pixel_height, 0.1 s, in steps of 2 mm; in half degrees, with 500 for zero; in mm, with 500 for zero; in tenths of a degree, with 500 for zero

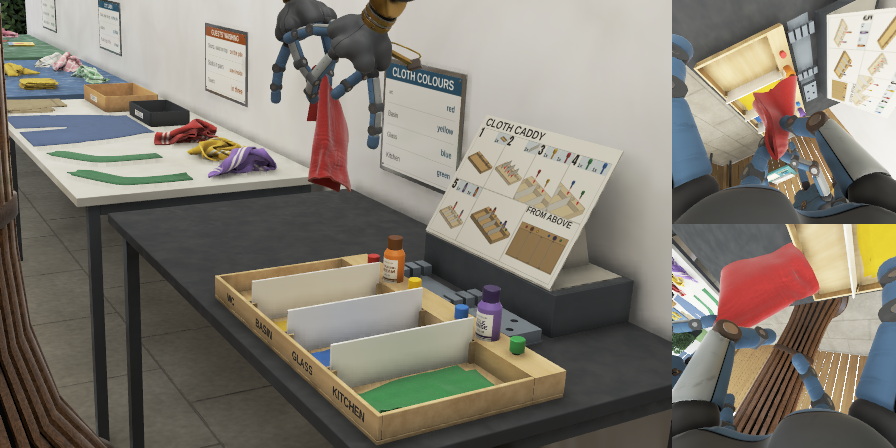R -9 261 1734, -46 79 41, -66 0 -75, 41, tips 0 -29 176, 140 0 161, 0 32 178, -140 0 161. L -15 260 1875, 34 91 -25, 60 0 80, 0, tips 0 5 175, 138 0 162, 0 -14 178, -138 0 161. Base. Camera 1521, 1 29 96, 100 -3 0

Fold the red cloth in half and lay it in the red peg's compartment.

R325093630500500500516t500486502i500500501m500506499r500500500 Lt500492495i502500498m500515491r499500499 B500500500
